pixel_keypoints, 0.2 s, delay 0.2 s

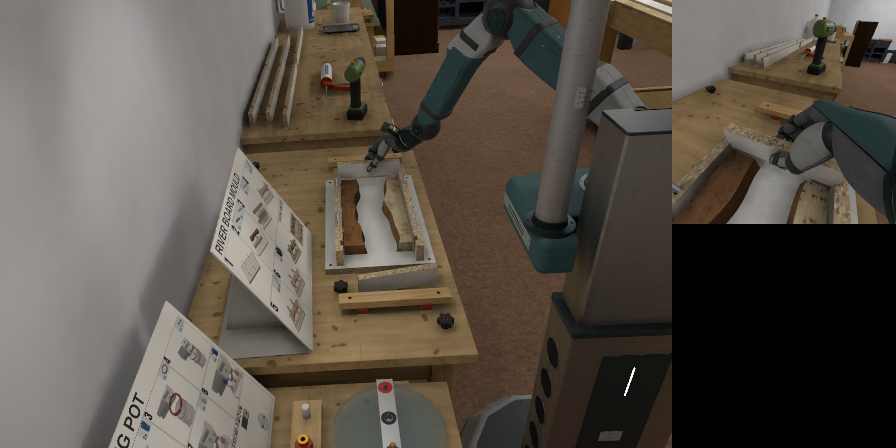R 98 -172 1526, -56 72 41, -5 -53 85, 12, tips 14 33 124, 23 60 125, 5 59 125. Base. Camera 732, -7 -84 -54

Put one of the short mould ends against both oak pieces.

R557368504533418507533414500t501525490i499490496m500485492 B500500500
